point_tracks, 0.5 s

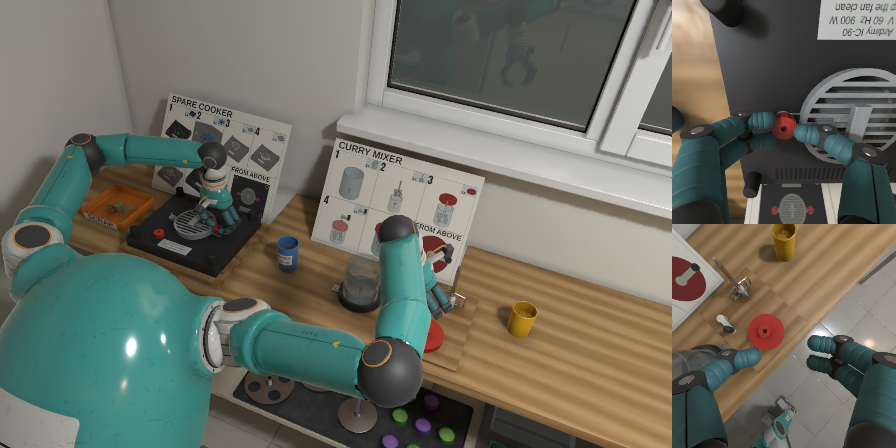R 201 157 1166, 38 59 71, 39 60 -70, 45, tips 0 -32 130, 12 31 131, -12 30 131. L -320 14 1506, -7 78 63, -90 -32 31, 17, tips 0 19 129, 12 -16 131, -12 -15 131. Base. Camera 1043, 6 -78 -63
0: (414.6, 267.3, 1.081)
1: (422.5, 287.3, 1.189)
2: (438.4, 308.7, 1.143)
3: (0.000, -0.032, 0.130)
4: (0.012, 0.031, 0.131)
5: (-0.012, 0.030, 0.131)
10: (214.5, 192.5, 1.431)
11: (211.8, 226.1, 1.512)
12: (223.2, 230.6, 1.501)
13: (0.000, 0.019, 0.129)
14: (0.012, -0.016, 0.131)
15: (-0.012, -0.015, 0.131)
base: (0.000, 0.000, 0.000)

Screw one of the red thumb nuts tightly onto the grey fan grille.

0: (414.6, 267.3, 1.081)
1: (422.5, 287.3, 1.189)
2: (438.4, 308.6, 1.143)
4: (0.012, 0.030, 0.131)
5: (-0.012, 0.031, 0.131)
10: (214.1, 192.4, 1.432)
11: (218.5, 225.8, 1.515)
12: (216.6, 231.0, 1.498)
13: (0.000, 0.007, 0.123)
14: (0.012, -0.005, 0.125)
15: (-0.012, -0.005, 0.125)
